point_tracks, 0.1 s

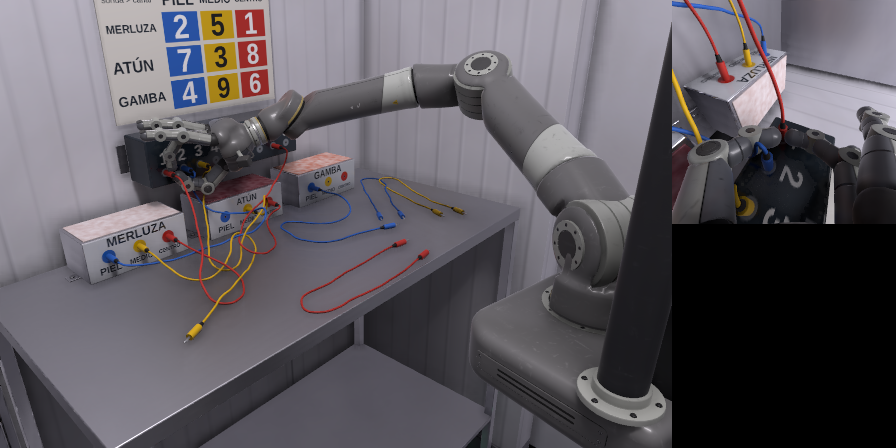R -335 -106 1070, -87 46 -16, -28 -75 -60, 3, tips 0 -16 159, 30 102 173, 0 11 161, -30 101 173. Base. Camera 475, -2 -92 -39
0: (224.1, 145.8, 1.090)
1: (173.3, 175.8, 1.077)
2: (167.9, 166.6, 1.064)
3: (0.000, -0.016, 0.159)
4: (0.030, 0.102, 0.173)
5: (0.000, 0.011, 0.161)
6: (-0.030, 0.101, 0.173)
base: (0.000, 0.000, 0.000)

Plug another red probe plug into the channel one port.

0: (224.4, 145.5, 1.091)
1: (175.0, 178.1, 1.081)
2: (166.9, 164.0, 1.060)
3: (0.000, -0.021, 0.158)
4: (0.030, 0.121, 0.160)
5: (0.000, 0.019, 0.160)
6: (-0.030, 0.120, 0.161)
